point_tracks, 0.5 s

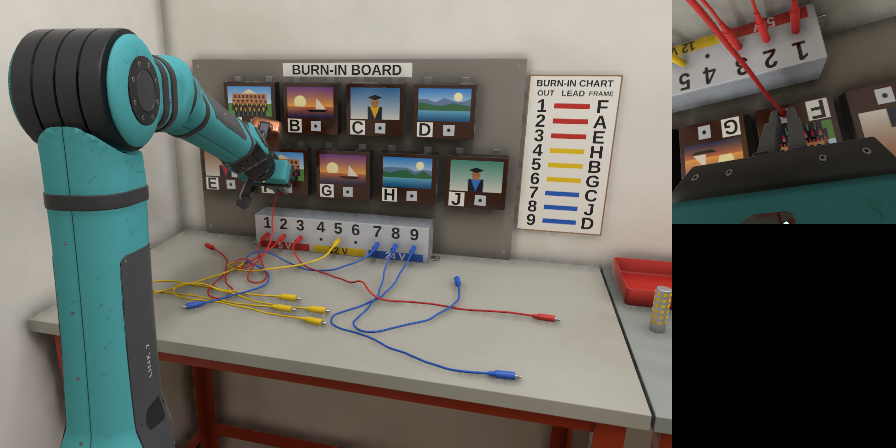R -128 -82 1331, 25 30 92, -95 -8 29, 10. Camera 1277, -1 -95 -30
0: (260.8, 167.6, 1.220)
1: (285.9, 188.0, 1.326)
2: (273.9, 187.2, 1.335)

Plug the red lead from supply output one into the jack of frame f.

0: (264.1, 165.9, 1.236)
1: (286.6, 186.1, 1.343)
2: (278.8, 185.6, 1.349)
